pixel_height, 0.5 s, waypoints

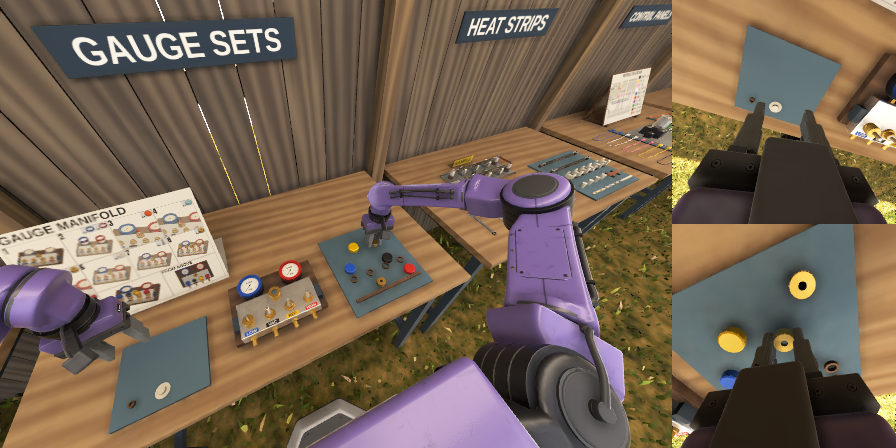R 135 615 509, 0 100 0, 97 0 26, 26. L -430 501 143, 0 100 0, 82 0 57, 50. Base. Camera 644, 0 72 69, 100 0 0

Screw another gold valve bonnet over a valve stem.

R362232120499472499474 L125343143 B500500500
